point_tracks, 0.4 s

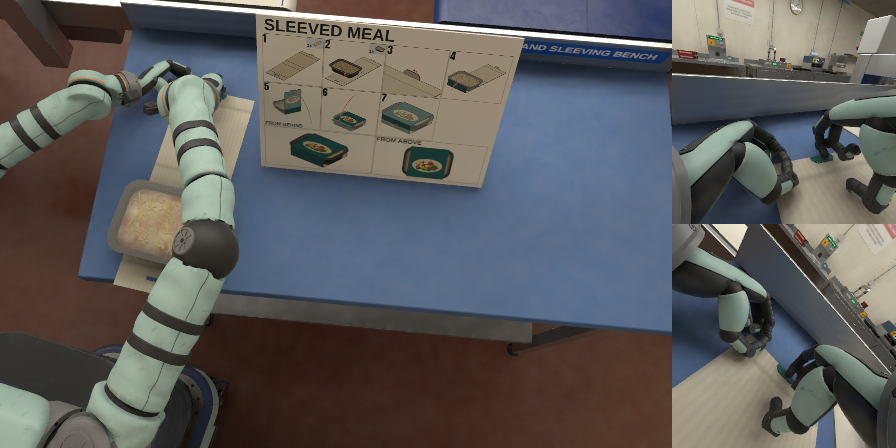R -240 -233 1178, -2 33 94, 23 -92 33, 18, tips 14 18 91, 14 62 91, 5 36 62. L -283 -267 1190, 77 33 55, -20 94 -28, 0, tips 16 -34 89, 17 -41 91, 5 -38 53. Base. Camera 1963, 1 -29 -96
0: (202.2, 70.2, 1.065)
1: (211.0, 113.5, 1.172)
2: (216.8, 97.0, 1.185)
3: (0.014, 0.018, 0.091)
4: (0.014, 0.062, 0.091)
5: (0.005, 0.036, 0.062)
10: (135.9, 60.8, 1.125)
11: (191.8, 93.9, 1.188)
12: (194.5, 85.1, 1.193)
13: (0.016, -0.034, 0.089)
14: (0.017, -0.041, 0.091)
15: (0.005, -0.038, 0.053)
base: (0.000, 0.000, 0.000)

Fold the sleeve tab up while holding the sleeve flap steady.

0: (202.8, 69.4, 1.067)
1: (211.5, 112.8, 1.173)
2: (217.1, 96.8, 1.186)
3: (0.014, 0.017, 0.091)
4: (0.014, 0.059, 0.092)
5: (0.005, 0.037, 0.062)
10: (137.4, 62.1, 1.131)
11: (192.9, 95.0, 1.194)
12: (195.5, 86.3, 1.199)
13: (0.018, -0.050, 0.080)
14: (0.019, -0.026, 0.079)
